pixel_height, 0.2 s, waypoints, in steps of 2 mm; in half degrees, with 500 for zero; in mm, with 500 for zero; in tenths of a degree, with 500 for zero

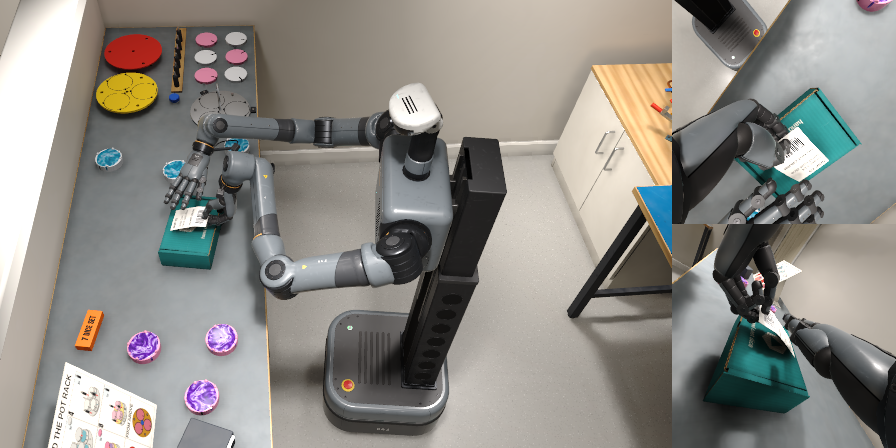R -350 1472 1239, -12 95 -30, -36 -33 -87, 28, tips 59 103 74, 33 143 97, 6 153 102, -22 144 97. L -307 1435 1141, -84 54 3, -53 -84 11, 0, tips 21 -52 117, 25 -64 125, 6 -62 125, -13 -40 67. Base. Camera 2408, 4 79 62, 100 -5 0

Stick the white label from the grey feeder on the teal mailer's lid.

R197202460500500500501t500500500i500499501m500500500 L202216482501500501500t501498498i500503499m500501500r500499500 B500500500
